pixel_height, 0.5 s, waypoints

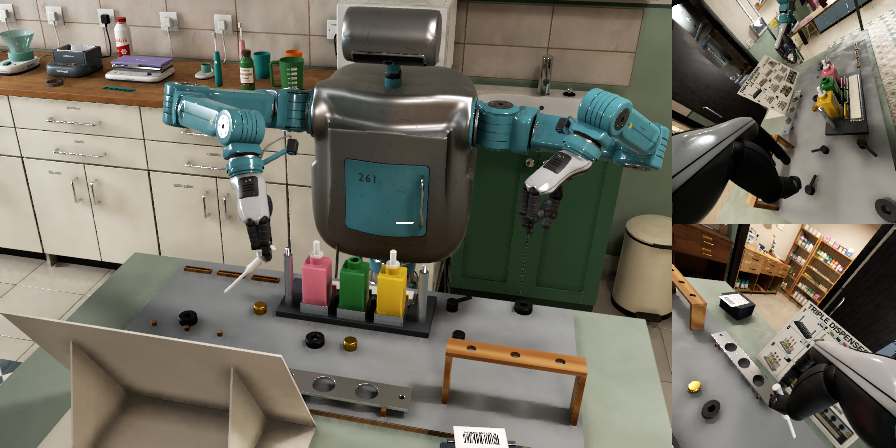R -123 612 1068, 16 99 2, 1 2 -100, 0, tips 15 36 124, 16 57 125, 6 44 64. L 359 580 1104, 0 100 1, 86 0 52, 11, tips 15 -28 124, 15 -65 126, 6 -43 74. Base. Camera 834, 0 46 89, 100 0 0

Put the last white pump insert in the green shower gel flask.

R318208277512462439500t501511497i502490496m500500499 L537223254500500500499t500500500i500500500m500500500
